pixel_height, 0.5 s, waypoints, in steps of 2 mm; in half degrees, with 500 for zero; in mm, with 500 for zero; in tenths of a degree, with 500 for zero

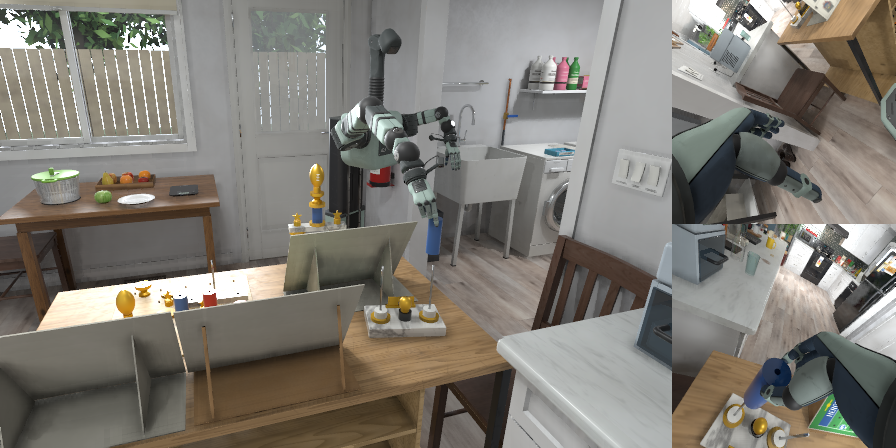R 268 392 1103, 35 94 -1, -3 0 -100, 19, tips 13 17 104, 13 59 105, 5 37 53, -8 36 46. L 560 459 2090, 1 100 0, -15 0 99, 81, tips 13 10 103, 18 -89 104, 3 -90 105, -11 -90 102. Base. Camera 1507, 0 34 94, 100 -1 0

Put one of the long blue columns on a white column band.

R437230543500500500485t500516497i502485496m500500500r500500500 L449165524500500500500 B500500500
